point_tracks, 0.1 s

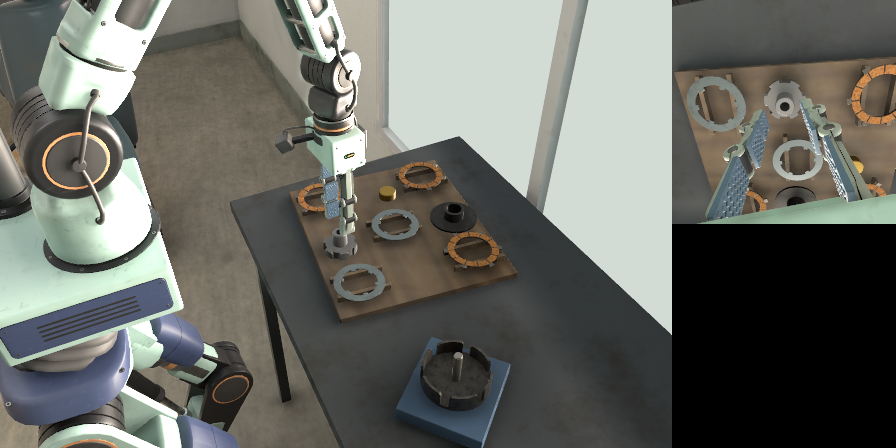R 6 -16 1102, 5 76 65, -47 -55 69, 42. Base. Camera 800, -5 -76 -65
0: (334.8, 157.0, 1.024)
1: (346.9, 223.6, 1.080)
2: (329.9, 204.3, 1.123)
base: (0.000, 0.000, 0.000)

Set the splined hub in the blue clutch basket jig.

0: (334.9, 158.2, 1.026)
1: (347.0, 224.6, 1.082)
2: (330.0, 205.3, 1.125)
